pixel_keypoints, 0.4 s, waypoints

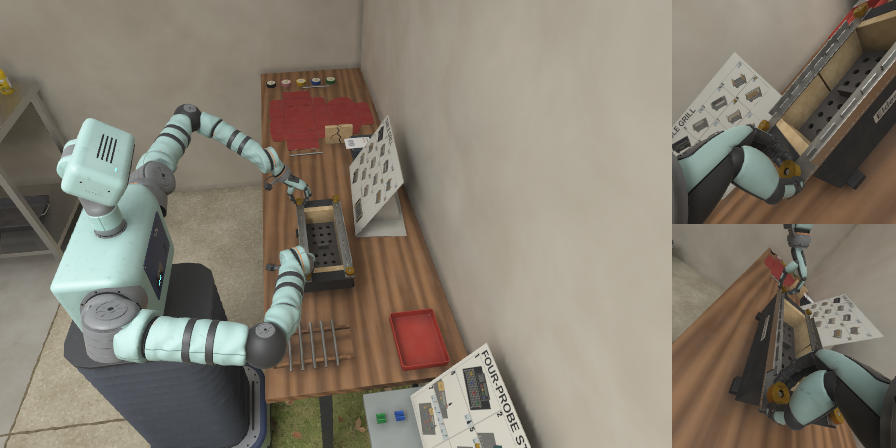R -89 157 1290, 0 71 71, 33 -67 67, 20, tips 12 23 104, 20 56 105, 6 57 105. L -133 -84 1523, -1 70 71, -100 3 -4, 19, tips 15 -24 104, 20 -55 105, 5 -57 104. Base. Camera 2026, 0 -70 -72

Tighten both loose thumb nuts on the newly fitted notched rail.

R468536499467577507474571493t503513496i499492498m499493498 L461425501460461505466465497t499487496i499507498m500507498 B500500500
